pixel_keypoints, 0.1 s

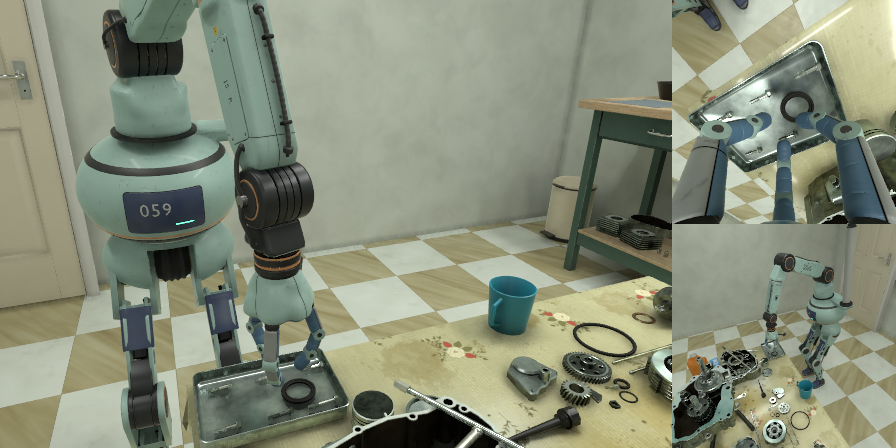R -75 198 653, 0 93 36, 78 22 -58, 34, tips 0 -25 146, 21 12 146, -22 12 147. Camera 474, 0 -93 -36

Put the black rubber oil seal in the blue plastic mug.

R441609505434709501457729508t500504500i496498500m505498500
